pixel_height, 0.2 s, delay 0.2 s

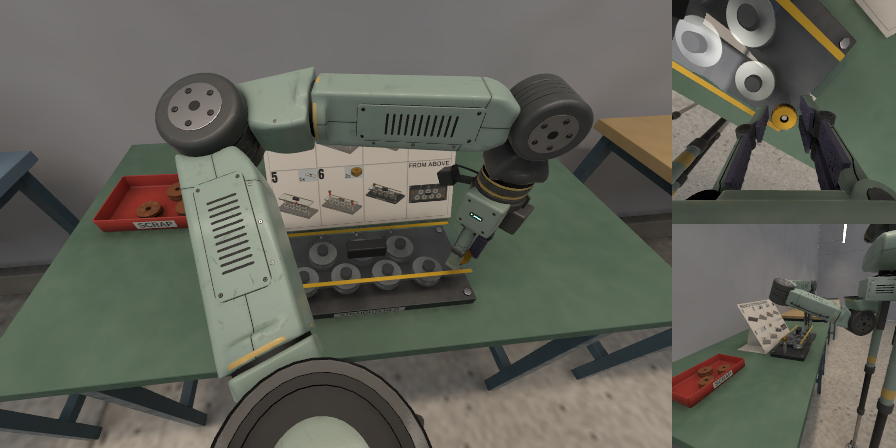R 219 393 281, 0 100 0, 74 0 67, 38. Base. Head -7 49. Camera 495, 0 75 66, 100 0 0

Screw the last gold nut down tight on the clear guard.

R462251103500529500480 B500500500
